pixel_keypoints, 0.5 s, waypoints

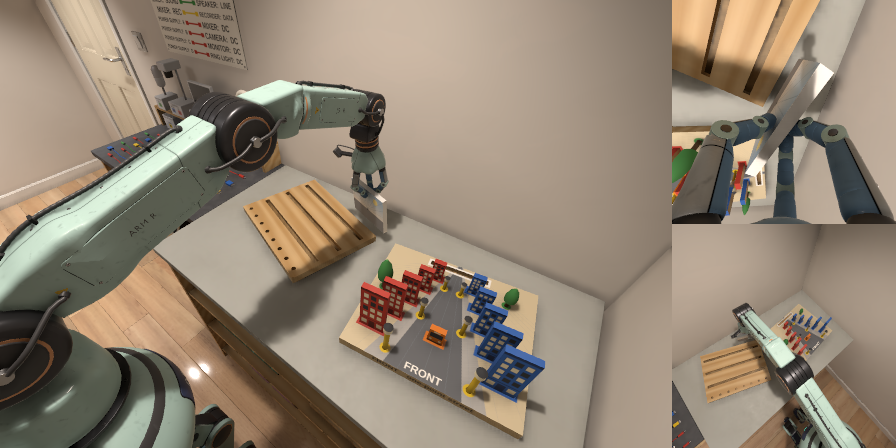R 99 -97 883, 13 68 72, 83 -47 30, 9, tips 0 -18 146, 6 7 143, -7 7 143. Base. Camera 683, -3 -74 -67

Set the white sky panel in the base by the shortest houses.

R531397498530451500536447497t500512494i493493495m507493495 B500414500
